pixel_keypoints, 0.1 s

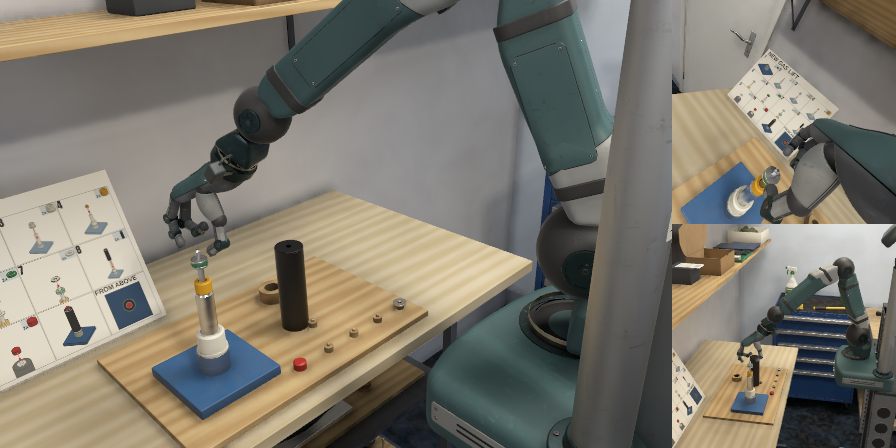R -204 34 936, -3 95 32, -83 -20 51, 31, tips 18 16 115, 16 82 119, 6 43 88. Base. Camera 665, -5 -90 -43

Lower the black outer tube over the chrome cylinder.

R358415500391546483335520517t500473508i504524505m498555538 B500500500
